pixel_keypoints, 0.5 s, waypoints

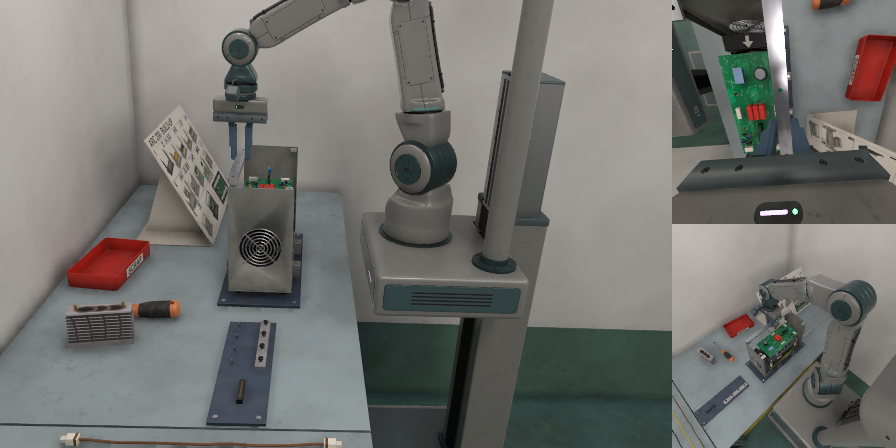R -206 -153 1323, -6 93 37, -100 -4 -6, 18. Base. Camera 639, 6 -92 -38

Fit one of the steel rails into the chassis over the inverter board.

R406314502413397502398396502 B500500500
